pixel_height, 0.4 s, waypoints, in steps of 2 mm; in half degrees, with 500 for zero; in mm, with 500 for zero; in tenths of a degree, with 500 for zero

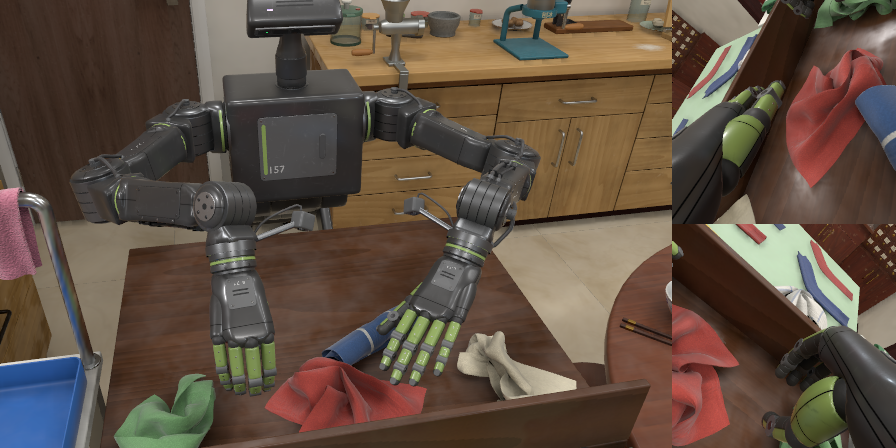R -95 603 571, 1 100 -5, 28 -5 -96, 36, tips 15 22 124, 21 72 125, 4 72 125, -13 73 122, -27 74 109. L 137 627 644, -4 99 -9, 58 10 81, 29, tips 55 -104 74, 27 -143 97, 4 -154 102, -18 -145 98, -40 -123 85. Base. Camera 1496, 1 54 84, 100 -1 0

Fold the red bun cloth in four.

R294390440497507500501t500500500i500500500m500500500r500500500l500500500 L435354435509535493500t500500500i500500500m500500500r500500501l500499499 B500500500
